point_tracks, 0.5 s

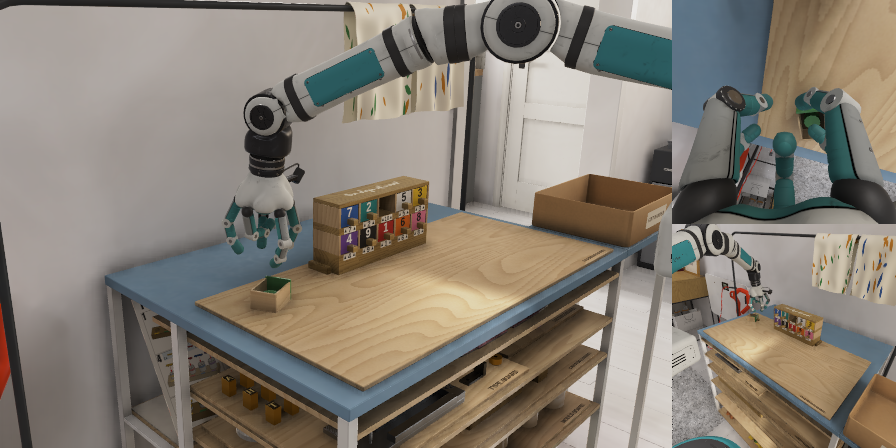R -133 47 1185, -10 91 40, 7 41 -91, 49, tips 0 -35 146, 33 -10 147, 24 33 146, 13 -17 93, -38 -12 147. Base. Camera 487, 1 -96 -30
0: (264.3, 186.5, 1.137)
1: (260.7, 241.1, 1.216)
2: (259.5, 258.4, 1.154)
3: (0.000, -0.035, 0.146)
4: (0.033, -0.010, 0.147)
5: (0.024, 0.033, 0.146)
6: (0.013, -0.017, 0.093)
7: (-0.038, -0.012, 0.147)
base: (0.000, 0.000, 0.000)

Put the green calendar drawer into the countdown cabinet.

0: (269.7, 193.9, 1.112)
1: (267.3, 255.0, 1.179)
2: (274.9, 268.5, 1.116)
3: (0.000, -0.036, 0.146)
5: (0.024, 0.034, 0.147)
6: (0.012, -0.017, 0.093)
